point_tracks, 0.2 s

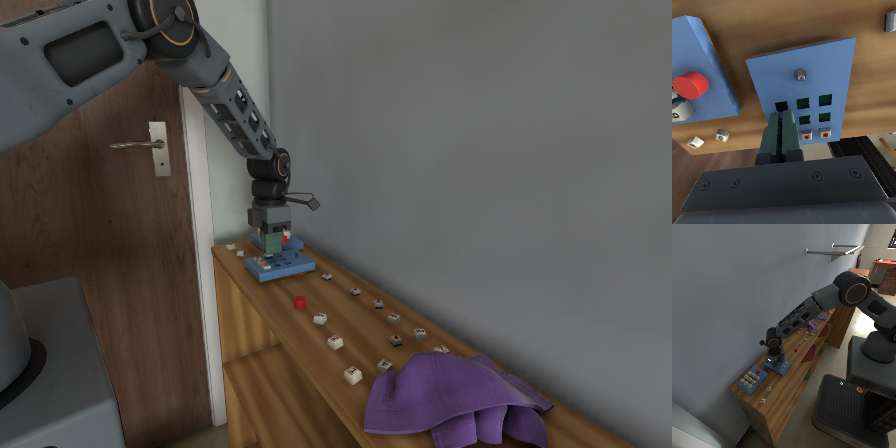R -146 53 768, -2 96 28, 55 25 -80, 3. Base. Camera 318, 2 -96 -28
0: (269.2, 194.3, 0.734)
1: (269.1, 244.7, 0.778)
2: (273.0, 247.7, 0.759)
base: (0.000, 0.000, 0.000)

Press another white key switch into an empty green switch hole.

0: (269.3, 196.6, 0.736)
1: (269.3, 246.9, 0.778)
2: (272.8, 249.6, 0.762)
